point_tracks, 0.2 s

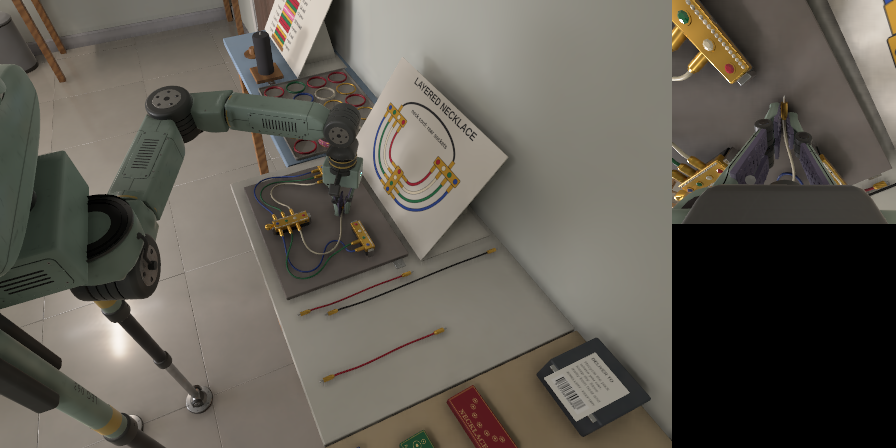R 18 -45 1036, 2 64 77, 97 18 -18, 7. Base. Camera 1593, -2 -64 -77
0: (341.9, 169.7, 0.944)
1: (336.9, 204.2, 1.039)
2: (347.4, 206.1, 1.034)
base: (0.000, 0.000, 0.000)

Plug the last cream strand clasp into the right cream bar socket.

0: (339.8, 166.0, 0.931)
1: (337.2, 201.8, 1.024)
2: (344.9, 203.3, 1.020)
